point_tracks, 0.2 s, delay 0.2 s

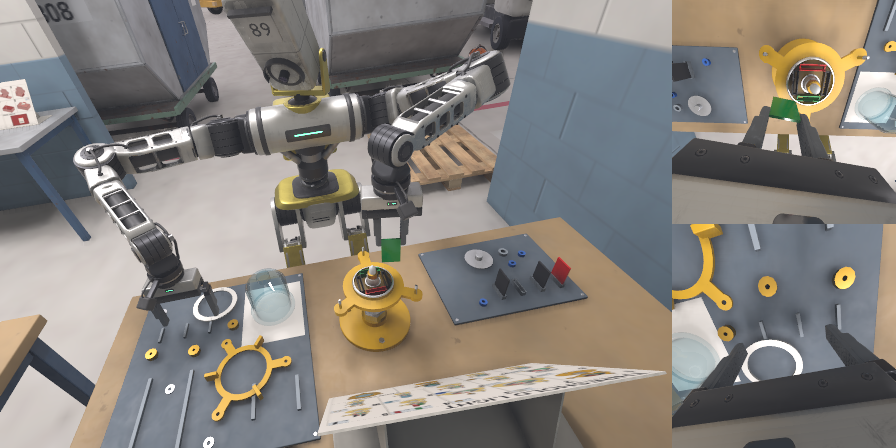R -350 218 785, 13 82 55, -98 19 -6, 110. L 113 30 677, 10 77 63, -99 6 9, 39. Base. Camera 676, -10 -77 -63
0: (168.9, 277.5, 0.719)
1: (216.3, 308.5, 0.789)
2: (161.8, 319.6, 0.781)
10: (389.8, 189.1, 0.602)
11: (375.4, 238.4, 0.680)
12: (404.0, 236.9, 0.674)
base: (0.000, 0.000, 0.000)

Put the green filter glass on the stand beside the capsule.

10: (366.0, 193.6, 0.604)
11: (356.7, 243.6, 0.678)
12: (379.7, 239.6, 0.681)
